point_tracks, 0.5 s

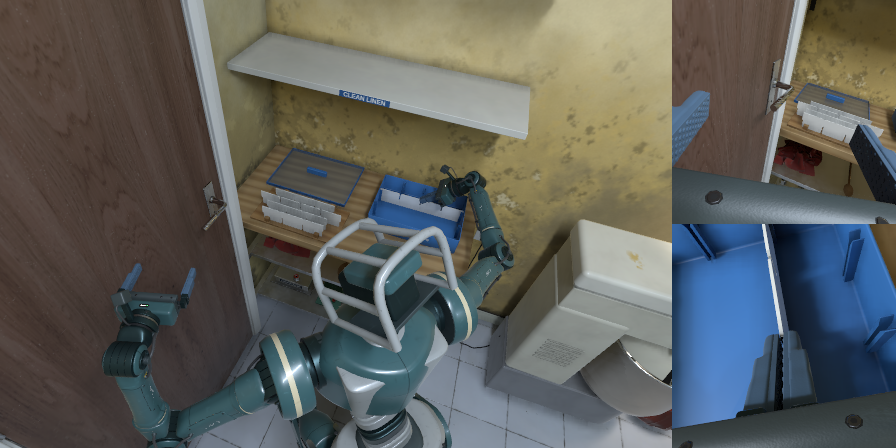R 338 -94 1486, -72 26 64, 34 -68 65, 2. L -384 108 864, 2 -68 74, 99 9 6, 110. Base. Camera 1066, 5 -68 -73
0: (451.0, 188.8, 1.409)
1: (422.0, 200.4, 1.479)
2: (423.1, 196.8, 1.493)
10: (143.3, 317.2, 0.776)
11: (193.2, 273.6, 0.868)
12: (134.1, 269.0, 0.860)
base: (0.000, 0.000, 0.000)

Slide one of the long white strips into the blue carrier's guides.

0: (450.8, 189.4, 1.411)
1: (421.5, 202.0, 1.477)
2: (423.2, 196.4, 1.500)
